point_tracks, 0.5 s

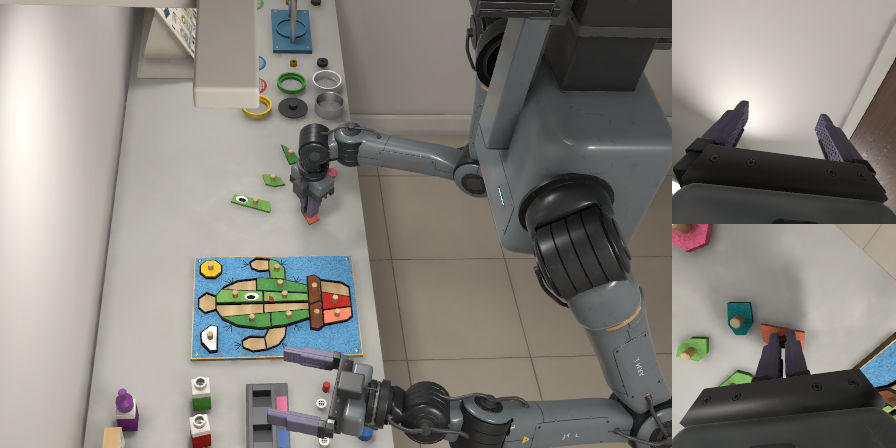R -61 -35 1946, -8 65 75, 71 57 -41, 11. L -75 233 1211, -98 -17 8, -18 74 -65, 94. Base. Camera 1470, 8 -65 -75
0: (311.8, 171.9, 1.855)
1: (304.1, 204.2, 1.952)
2: (313.4, 211.6, 1.939)
10: (364.8, 399.8, 1.201)
11: (274.1, 419.3, 1.174)
12: (291.7, 351.3, 1.248)
base: (0.000, 0.000, 0.000)

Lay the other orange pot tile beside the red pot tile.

0: (313.6, 161.9, 1.822)
1: (307.5, 196.4, 1.917)
2: (313.3, 201.5, 1.909)
